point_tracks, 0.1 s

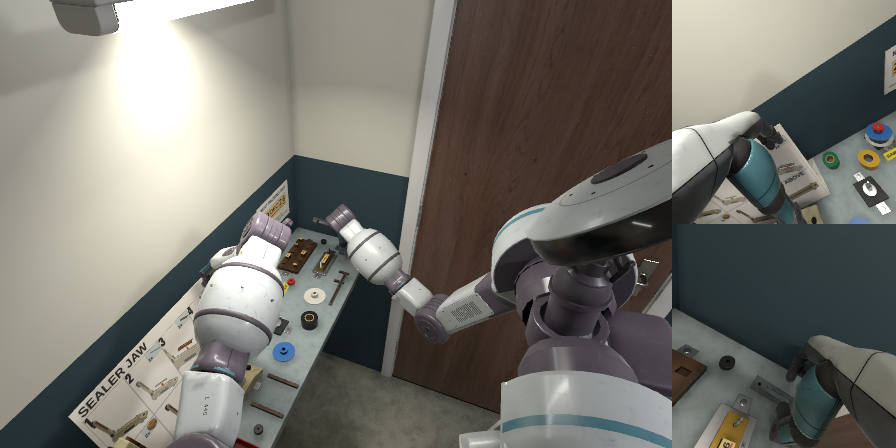R 50 94 1541, -1 79 61, 45 -54 71, 21, tips 24 29 133, 25 88 135, 8 54 93. L -251 166 993, -1 80 60, 94 21 -26, 119, tips 21 13 152, 30 -130 154, 6 -130 154. Base. Camera 1884, 1 -80 -60
0: (348.4, 222.7, 1.468)
1: (345.2, 249.7, 1.526)
2: (349.7, 243.6, 1.555)
3: (0.024, 0.029, 0.133)
4: (0.025, 0.088, 0.135)
5: (0.008, 0.054, 0.093)
10: (229.8, 252.7, 0.920)
11: (261.1, 295.1, 0.974)
12: (213.5, 281.2, 1.011)
13: (0.021, 0.013, 0.152)
14: (0.030, -0.130, 0.154)
15: (0.006, -0.130, 0.154)
base: (0.000, 0.000, 0.000)

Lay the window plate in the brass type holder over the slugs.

0: (348.3, 223.4, 1.472)
1: (345.2, 250.4, 1.530)
2: (349.6, 244.2, 1.560)
5: (0.008, 0.054, 0.094)
10: (229.6, 252.8, 0.920)
11: (261.0, 295.1, 0.974)
12: (213.4, 281.2, 1.011)
